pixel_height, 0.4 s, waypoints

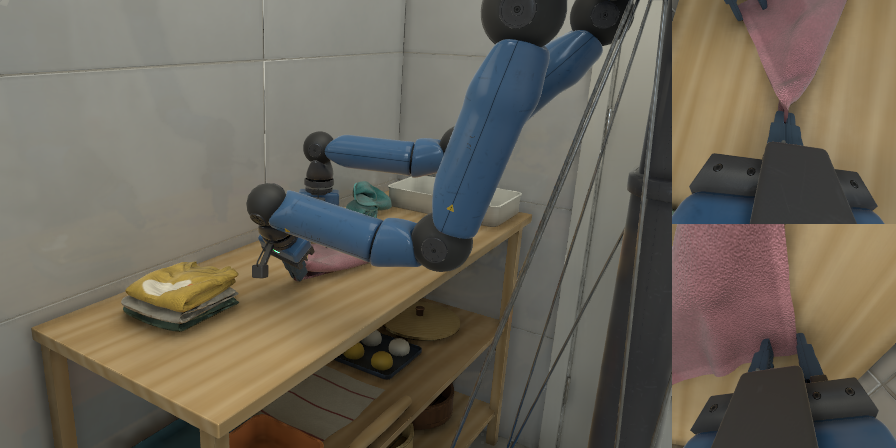R -31 505 1419, 0 100 -3, -100 0 2, 35. L -67 499 1212, 22 80 55, 80 17 -57, 3. Base. Camera 526, 1 31 95, 100 -2 0

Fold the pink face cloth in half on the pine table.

R318243014 L297271027500500500501 B500500500
